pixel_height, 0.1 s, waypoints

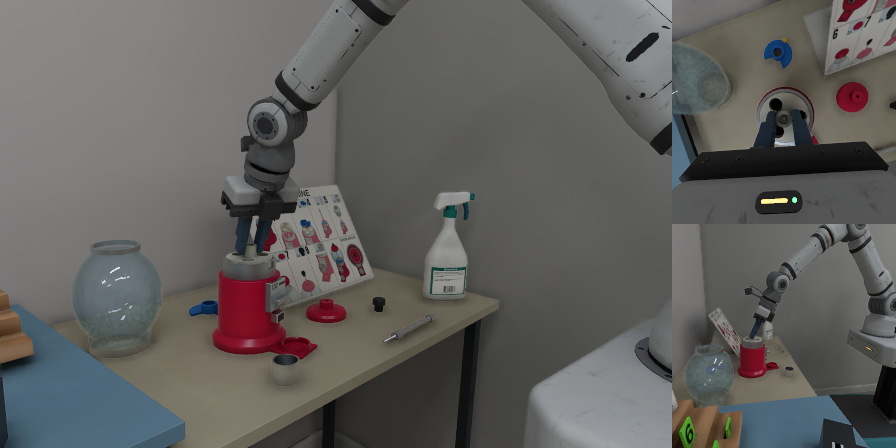R -136 205 852, -23 92 32, 82 1 57, 22. Camera 372, 1 19 98, 100 -3 0

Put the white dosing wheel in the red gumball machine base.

R249248161500501500492
